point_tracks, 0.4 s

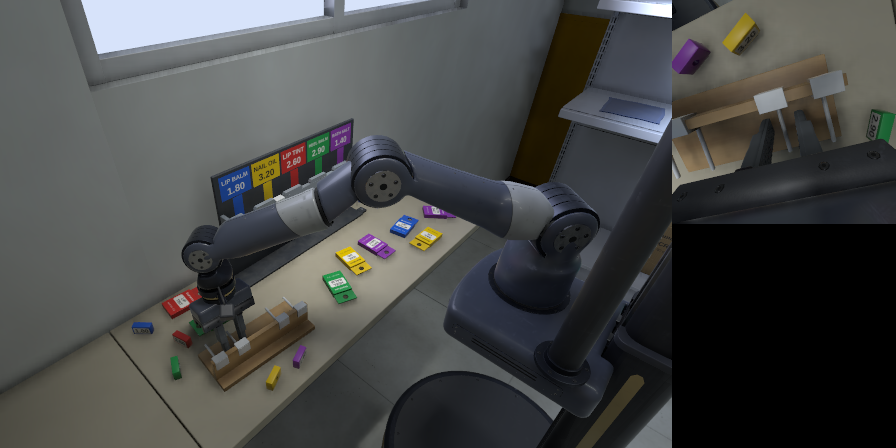R -210 240 842, 11 88 47, -73 39 -56, 28. Base. Camera 737, 2 -80 -59
0: (218.7, 293.5, 0.785)
1: (242.8, 333.5, 0.855)
2: (222.7, 346.3, 0.829)
base: (0.000, 0.000, 0.000)

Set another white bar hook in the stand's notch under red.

0: (218.8, 293.6, 0.785)
1: (237.2, 337.3, 0.847)
2: (228.7, 342.6, 0.836)
